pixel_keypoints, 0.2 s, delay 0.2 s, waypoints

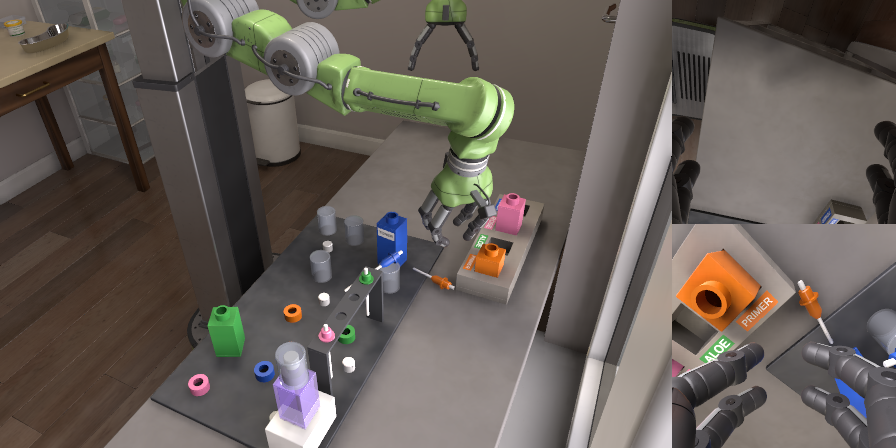R 201 10 982, 0 68 74, -94 25 -23, 27, tips 19 -22 147, 18 21 146, -18 21 146, -18 -22 147. L 255 -380 1342, 3 89 45, 98 5 -18, 126, tips 18 74 147, 18 -74 147, -18 -74 147, -18 74 147. Base. Camera 1453, -6 -80 -59

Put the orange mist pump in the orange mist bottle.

R616458503610522509589542494t500500500i500501500m500501500r500499500 L608180500637260500575260500 B501501500
